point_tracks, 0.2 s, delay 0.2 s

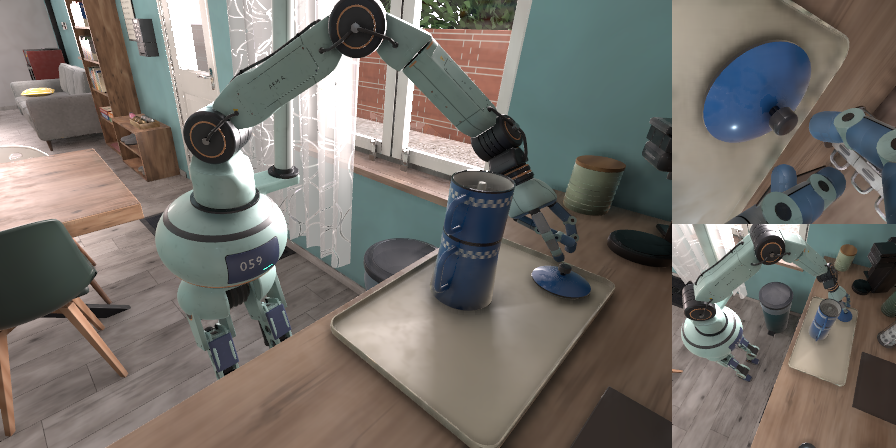R 429 54 733, 42 90 -11, 48 -32 -82, 42, tips 0 34 130, 23 14 146, -23 13 147. Base. Camera 463, 1 -88 -47
0: (525.9, 195.7, 0.746)
1: (540.3, 254.7, 0.759)
2: (570.9, 246.5, 0.708)
3: (0.000, 0.034, 0.130)
4: (0.023, 0.014, 0.146)
5: (-0.023, 0.013, 0.147)
base: (0.000, 0.000, 0.000)

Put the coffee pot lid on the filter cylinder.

0: (526.6, 204.4, 0.750)
1: (541.0, 262.9, 0.763)
2: (571.5, 255.3, 0.712)
4: (0.023, 0.014, 0.147)
5: (-0.023, 0.014, 0.147)
